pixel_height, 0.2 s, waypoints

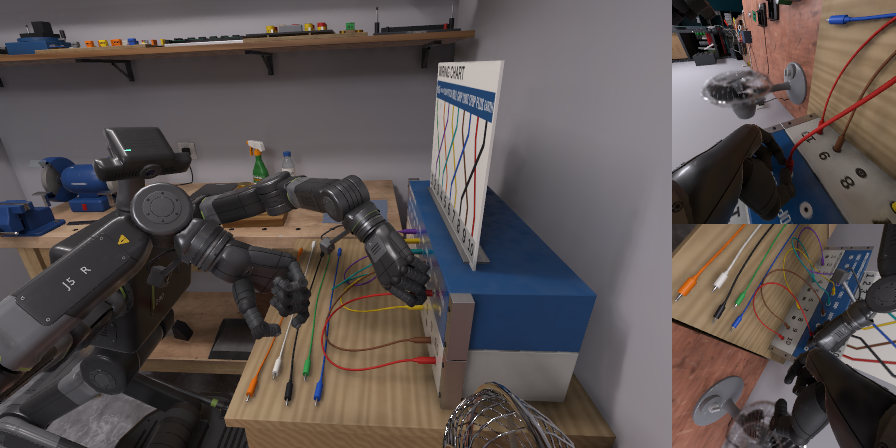R -72 316 363, 51 56 -66, 61 31 73, 12, tips 17 28 107, 17 66 108, 6 43 74, -10 41 66, -21 39 59. L 144 365 513, 81 59 -1, 12 -14 98, 0, tips 19 -36 106, 19 -57 108, 7 -45 63, -10 -43 55, -22 -42 51. Base. Camera 513, -2 41 91, 100 4 0

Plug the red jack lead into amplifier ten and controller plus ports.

R291332196500500500501t500500500i500500500m500501499r500500500l500500500 L430289146500499499500t502479486i504519487m500500500r500500500l500500500 B500500500
